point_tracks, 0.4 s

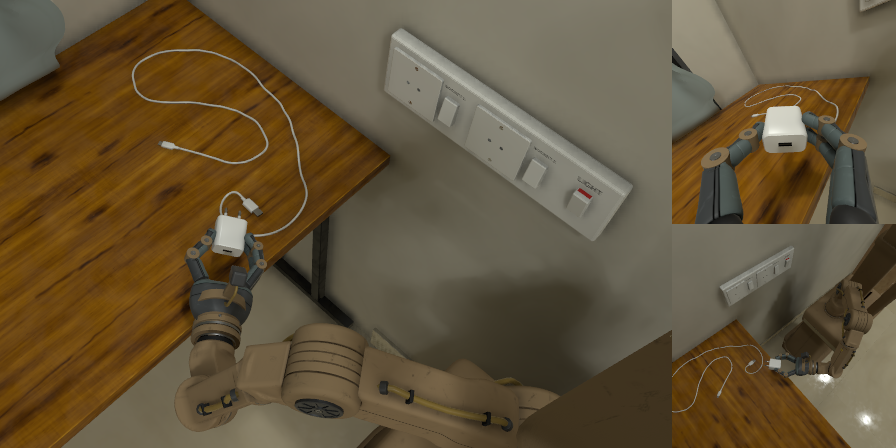R -143 24 956, 2 -79 61, 94 23 27, 34, tips 0 -24 121, 10 24 123, -10 24 123. Camera 932, 4 -52 -85
0: (217.4, 318.9, 0.883)
1: (208.3, 236.0, 0.949)
2: (247.5, 245.0, 0.963)
3: (0.000, -0.024, 0.121)
4: (0.010, 0.024, 0.123)
5: (-0.010, 0.024, 0.123)

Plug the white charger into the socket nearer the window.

0: (233.2, 298.5, 0.886)
1: (243.1, 212.1, 0.942)
2: (263.5, 227.0, 0.964)
3: (0.000, -0.001, 0.112)
4: (0.010, 0.005, 0.117)
5: (-0.010, 0.005, 0.117)
